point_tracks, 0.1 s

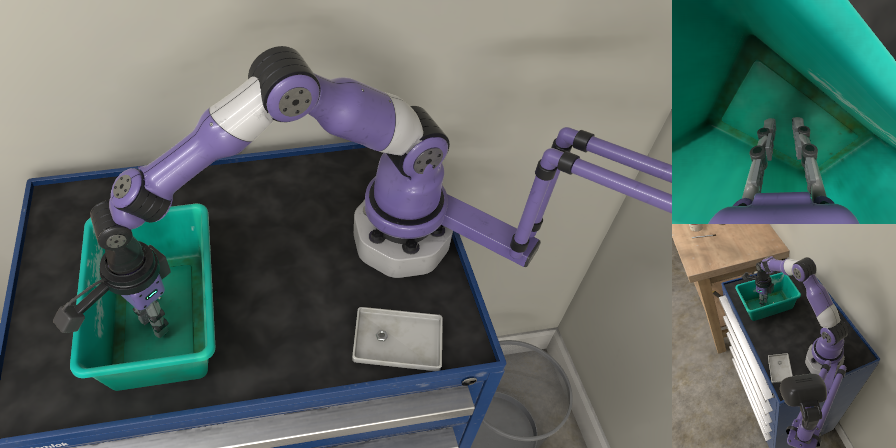R -252 133 891, 0 63 78, -76 -51 41, 20. Camera 801, 0 -63 -77
0: (129.8, 269.5, 0.797)
1: (160.9, 328.2, 0.882)
2: (142.1, 311.5, 0.899)

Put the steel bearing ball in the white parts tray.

0: (131.2, 273.2, 0.803)
1: (161.9, 331.4, 0.887)
2: (143.1, 314.8, 0.904)
